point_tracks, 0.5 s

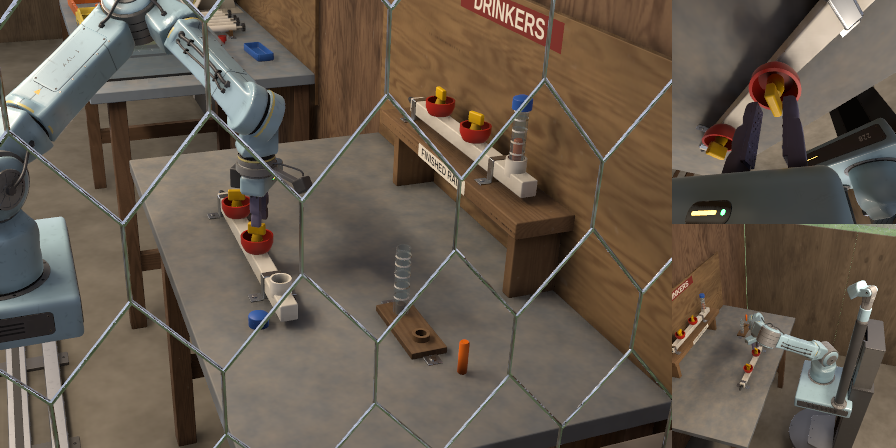R -136 -10 1550, -3 89 45, -27 42 -86, 22. Base. Camera 787, 1 -90 -44
0: (255.5, 152.9, 1.496)
1: (260.6, 212.5, 1.568)
2: (252.1, 222.6, 1.531)
base: (0.000, 0.000, 0.000)

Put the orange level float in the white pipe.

0: (310.5, 155.7, 1.428)
1: (294.7, 219.6, 1.490)
2: (312.1, 230.6, 1.455)
